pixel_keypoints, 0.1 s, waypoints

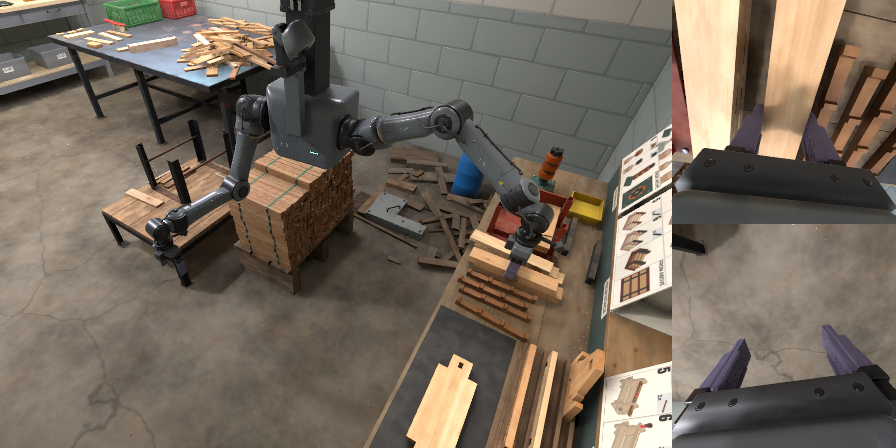R -667 176 1505, -2 75 66, 89 31 -33, 94. L 550 140 1145, -2 75 66, -55 55 -63, 50. Base. Camera 1746, 2 -75 -66

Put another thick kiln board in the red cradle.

R329531500 L689520493673571496677553491 B500500500
